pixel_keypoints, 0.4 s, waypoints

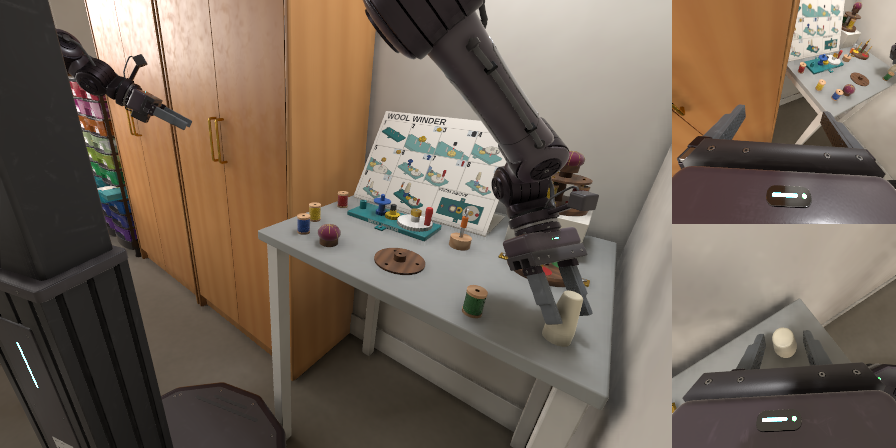R 343 130 481, 20 95 -25, -93 10 -34, 54. L -404 -268 862, 82 40 42, 30 32 -90, 110. Base. Camera 347, 5 -91 -40

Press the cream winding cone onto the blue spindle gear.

R699514501733627481724630520 L300311500345350500351347500 B500500500
